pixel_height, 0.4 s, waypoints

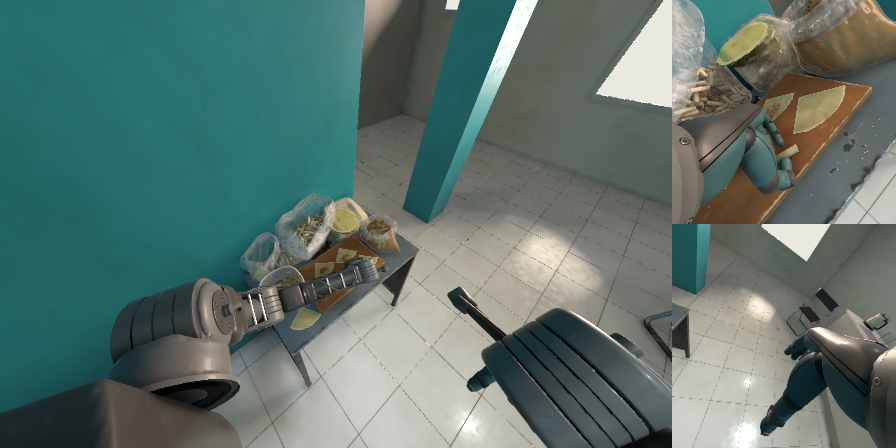R 252 383 86, 0 100 0, 94 0 34, 96, tips 15 -12 123, 21 106 124, 4 106 125, -13 107 122. L 82 852 535, 1 100 -1, 36 -1 -93, 10, tips 18 -29 106, 18 -65 108, 7 -44 74, -10 -40 66. Base. Camera 868, 0 70 71, 100 0 0

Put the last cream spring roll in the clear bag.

R506366485 L354276007500501501501t500500500i500499500m500500500r500500500 B500500500
